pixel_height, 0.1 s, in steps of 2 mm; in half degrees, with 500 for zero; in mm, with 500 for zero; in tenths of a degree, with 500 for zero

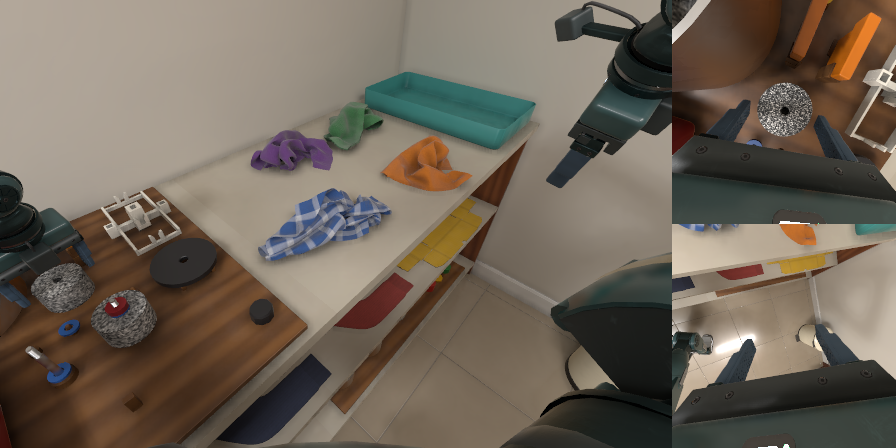R 312 204 372, 15 90 41, 65 -40 65, 84. L -470 423 342, -21 97 15, 54 -1 84, 90. Base. Camera 1328, 0 66 75, 100 0 0

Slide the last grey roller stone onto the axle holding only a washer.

R576151562 L060282444500500500500
